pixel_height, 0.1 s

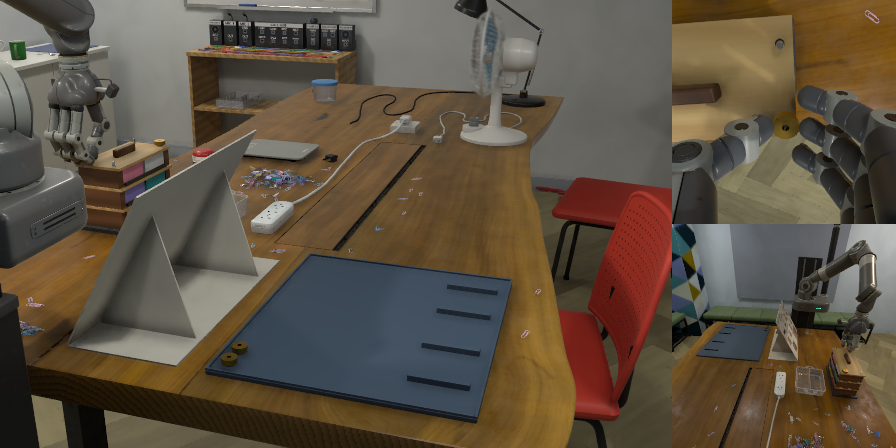R -533 433 1590, 1 100 0, -45 1 -89, 22, tips 0 -21 175, 30 20 177, 0 24 177, -30 20 177. Base. Camera 609, 0 35 94, 100 0 0

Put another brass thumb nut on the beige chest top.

R084150177499473500506t500497498i500505501m500503499r500506501 B500500500
